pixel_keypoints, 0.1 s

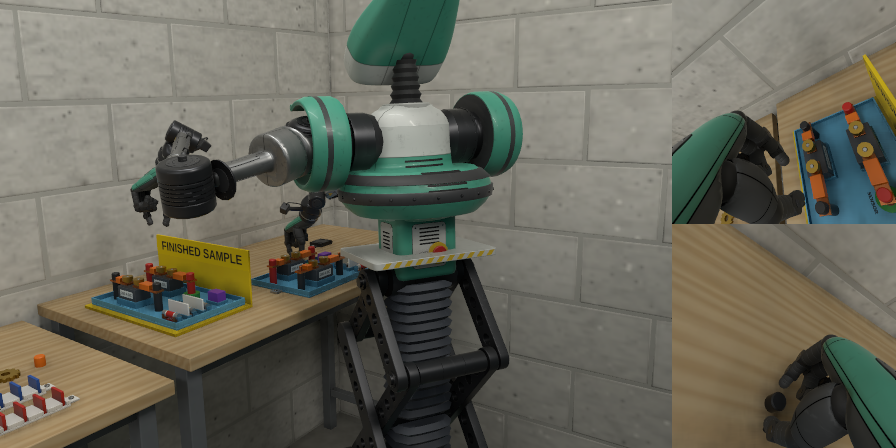R -124 96 1940, 3 98 21, -60 -15 79, 20, tips 15 23 124, 15 71 125, 6 43 74, -10 40 66, -21 39 60. L -419 -9 1477, 3 98 20, 92 5 -39, 17, tips 15 -24 124, 15 -69 125, 7 -44 74, -10 -40 66, -22 -39 59. Base. Camera 502, -3 -98 -20

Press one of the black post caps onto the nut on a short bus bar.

R457491501464549499455545502t500500500i500500500m500500500r500500500l500499499 L317417500329493499315492501t500500500i500500501m499500500r500500500l500500500
